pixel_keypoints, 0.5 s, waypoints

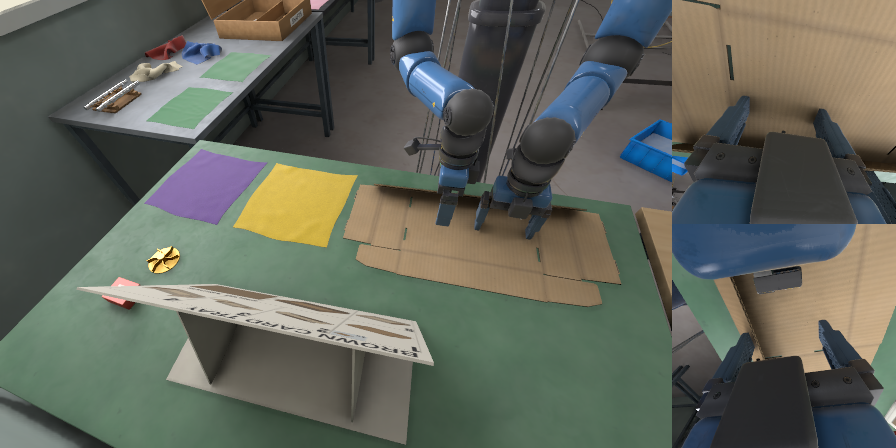R 243 -47 700, 9 63 77, -27 76 -59, 94. L 369 6 689, 8 65 76, -95 -18 26, 94. Base. Camera 578, -9 -64 -76

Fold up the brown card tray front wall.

R620388509610427507607480507 L682451526635501524693516522 B500499500
